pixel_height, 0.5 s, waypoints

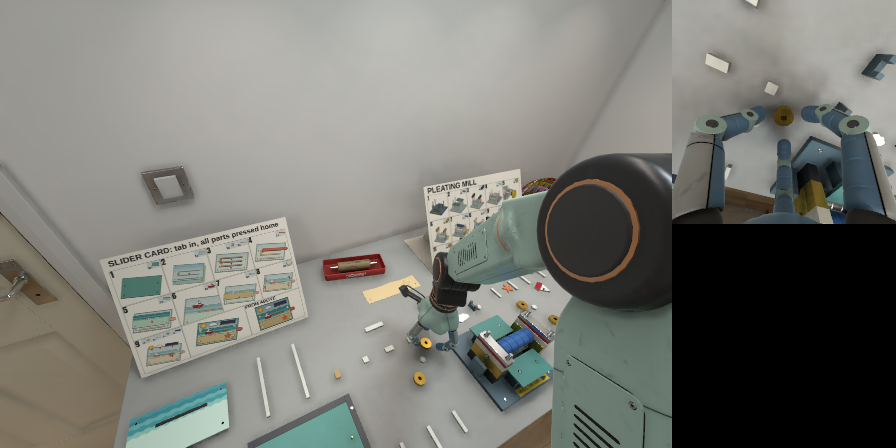R 237 630 349, 0 100 1, 94 0 33, 46, tips 0 -31 147, 27 15 146, -27 16 147. Base. Camera 668, 0 60 80, 100 0 0

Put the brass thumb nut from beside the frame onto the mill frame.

R425342015500486500463t500513500i488493500m512493500 B500500500
